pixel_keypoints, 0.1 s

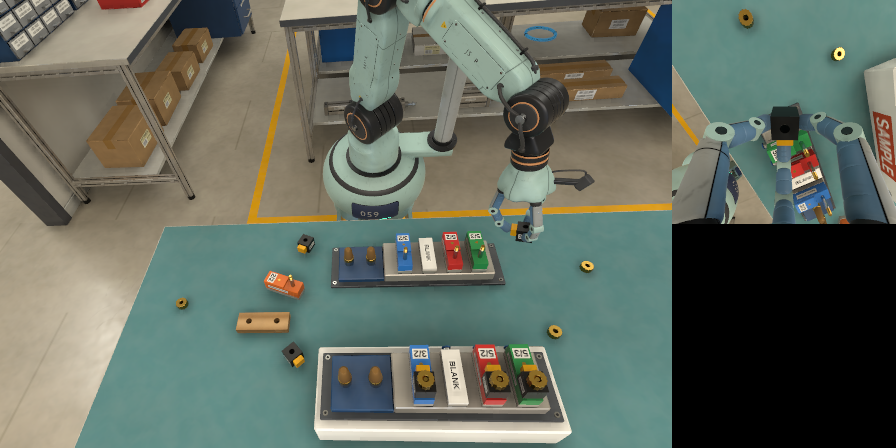R 366 6 773, 20 76 62, -79 50 -36, 31, tips 0 -23 146, 21 13 146, -20 11 146. Base. Camera 758, -8 -65 -76

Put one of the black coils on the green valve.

R683425489685496484669506500t500508497i490493495m510495495
